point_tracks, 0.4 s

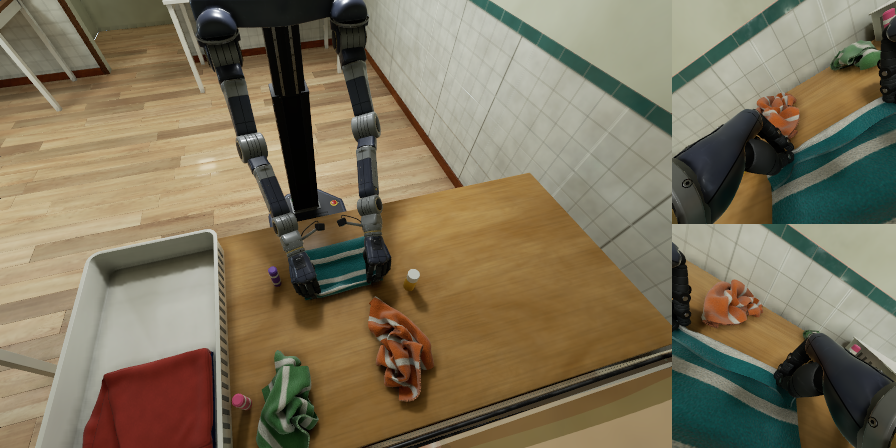R -62 216 961, 29 81 52, 24 46 -85, 0, tips 12 42 124, 20 46 124, 3 55 127, -12 47 122, -28 49 110. L 113 177 988, -5 88 47, -23 -47 86, 0, tips 16 -40 124, 22 -53 127, 4 -53 125, -12 -47 121, -28 -49 109. Base. Camera 1733, -1 -59 -80
0: (303.2, 262.6, 0.899)
1: (315.3, 288.2, 0.970)
2: (316.5, 292.2, 0.953)
3: (0.012, 0.042, 0.124)
4: (0.020, 0.046, 0.124)
5: (0.003, 0.055, 0.127)
6: (-0.012, 0.047, 0.122)
7: (-0.028, 0.049, 0.110)
10: (373.1, 245.9, 0.932)
11: (368.1, 274.7, 0.997)
12: (370.0, 278.5, 0.980)
13: (0.016, -0.040, 0.124)
14: (0.022, -0.053, 0.127)
15: (0.004, -0.053, 0.125)
16: (-0.012, -0.047, 0.121)
17: (-0.028, -0.049, 0.109)
base: (0.000, 0.000, 0.000)

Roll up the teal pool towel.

0: (304.0, 264.6, 0.891)
1: (315.5, 288.4, 0.968)
2: (316.7, 292.8, 0.952)
3: (0.015, 0.045, 0.121)
4: (0.021, 0.060, 0.127)
5: (0.004, 0.063, 0.126)
6: (-0.014, 0.065, 0.124)
7: (-0.032, 0.064, 0.113)
10: (373.9, 248.0, 0.922)
11: (367.8, 275.2, 0.993)
12: (369.8, 279.3, 0.977)
13: (0.016, -0.042, 0.121)
14: (0.022, -0.058, 0.127)
15: (0.004, -0.065, 0.126)
16: (-0.013, -0.062, 0.124)
17: (-0.031, -0.064, 0.113)
